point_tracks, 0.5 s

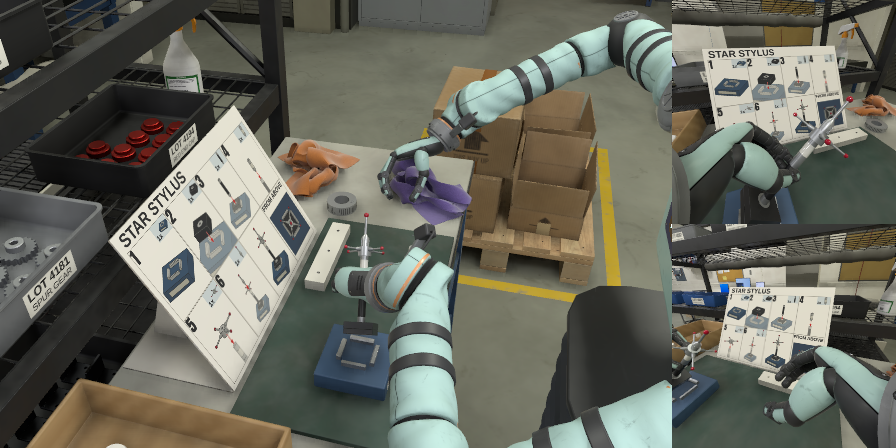R 114 -52 1128, -19 97 -13, -96 -15 23, 28, tips 12 19 104, 20 59 105, 6 60 105. L 40 93 974, 19 22 96, 97 7 -21, 6, tips 14 -30 104, 17 -49 105, 4 -49 105. Base. Camera 1649, -2 -81 -59
0: (412.3, 127.4, 1.143)
1: (414.1, 195.0, 1.122)
2: (387.1, 191.1, 1.133)
3: (0.012, 0.019, 0.104)
4: (0.020, 0.059, 0.105)
5: (0.006, 0.060, 0.105)
10: (347.7, 273.4, 0.859)
11: (370.2, 285.6, 0.971)
12: (353.0, 284.0, 0.977)
13: (0.014, -0.030, 0.104)
14: (0.017, -0.049, 0.105)
15: (0.004, -0.049, 0.105)
base: (0.000, 0.000, 0.000)

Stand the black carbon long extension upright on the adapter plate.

0: (412.3, 127.2, 1.143)
1: (414.2, 194.9, 1.122)
2: (387.0, 190.9, 1.133)
4: (0.020, 0.060, 0.105)
10: (343.0, 316.1, 0.838)
11: (366.1, 293.9, 0.952)
12: (352.8, 292.5, 0.956)
13: (0.016, -0.048, 0.097)
14: (0.017, -0.037, 0.101)
15: (0.004, -0.042, 0.102)
